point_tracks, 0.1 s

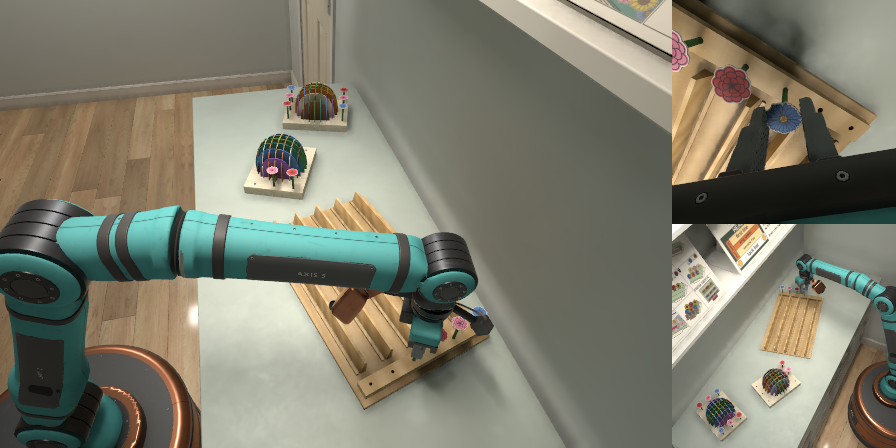R 153 221 778, -2 70 71, -27 68 -68, 29. Base. Camera 792, 2 -70 -71
0: (429.6, 306.1, 0.693)
1: (419.7, 331.0, 0.795)
2: (415.9, 354.2, 0.762)
base: (0.000, 0.000, 0.000)

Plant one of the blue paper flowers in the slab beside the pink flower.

0: (430.6, 284.8, 0.665)
1: (420.1, 313.9, 0.766)
2: (416.1, 336.5, 0.734)
